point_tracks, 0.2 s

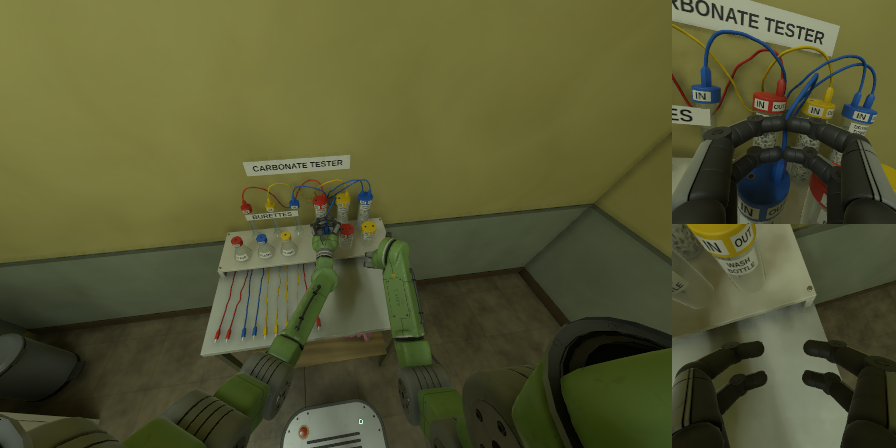R 174 148 853, 7 27 96, 99 10 -10, 38, tips 18 -27 131, 18 27 130, -18 27 130, -18 -27 131. L -38 -15 870, 0 -76 65, 99 -9 -11, 0, tips 18 9 132, 18 -6 132, -18 -9 131, -18 6 131. Base. Camera 827, 0 -69 -72
0: (385.2, 258.2, 0.738)
1: (373.1, 260.9, 0.856)
2: (388.5, 262.7, 0.850)
3: (0.018, -0.027, 0.131)
4: (0.018, 0.027, 0.130)
5: (-0.018, 0.027, 0.130)
6: (-0.018, -0.027, 0.131)
10: (324.3, 244.5, 0.791)
11: (327.8, 218.9, 0.869)
12: (322.8, 219.4, 0.871)
13: (0.018, 0.009, 0.132)
14: (0.018, -0.006, 0.132)
15: (-0.018, -0.009, 0.131)
16: (-0.018, 0.006, 0.131)
base: (0.000, 0.000, 0.000)

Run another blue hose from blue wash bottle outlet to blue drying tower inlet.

0: (385.0, 257.6, 0.741)
1: (372.9, 260.5, 0.859)
2: (388.3, 262.3, 0.853)
4: (0.018, 0.028, 0.130)
10: (323.9, 243.7, 0.788)
11: (327.5, 218.4, 0.866)
12: (322.4, 218.8, 0.868)
13: (0.018, -0.010, 0.118)
14: (0.018, 0.021, 0.110)
15: (-0.018, 0.016, 0.112)
16: (-0.018, -0.020, 0.111)
